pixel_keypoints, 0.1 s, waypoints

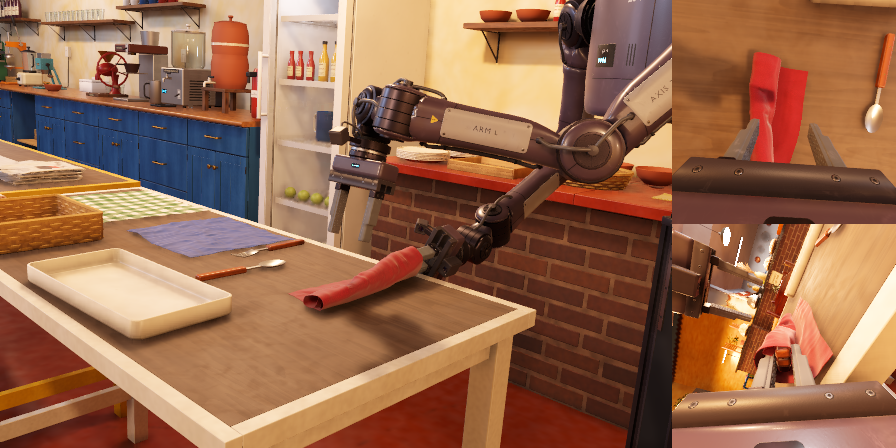R 126 74 1187, -71 16 -68, -35 77 54, 18. L 23 11 1101, -24 97 4, -70 -20 68, 61. Base. Camera 362, 5 -97 -22

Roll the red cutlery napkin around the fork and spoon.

R606540501569549504565569498 L530404500496501500530515500 B500500500
